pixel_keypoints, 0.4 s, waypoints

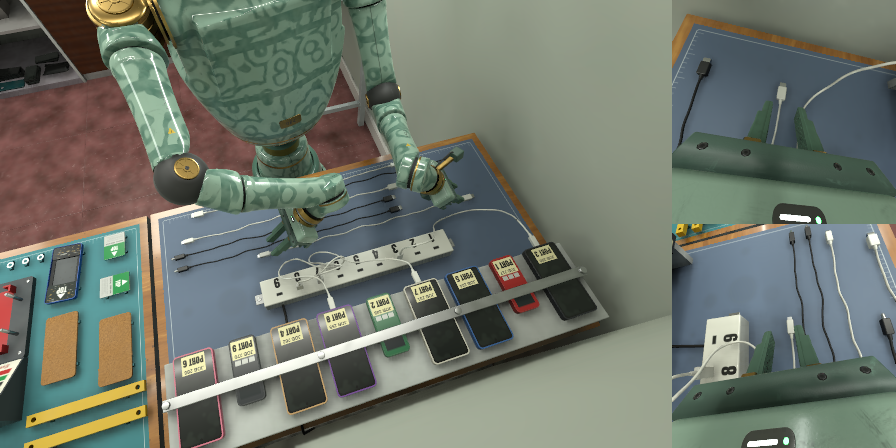R -151 52 856, -65 57 50, -37 -81 44, 29. L 315 -81 918, 69 15 71, 27 85 -45, 32. Base. Camera 832, -1 -47 -88

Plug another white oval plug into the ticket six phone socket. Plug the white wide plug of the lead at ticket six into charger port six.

R466490503440543503434519503 L597437504623465504615441504 B500500500
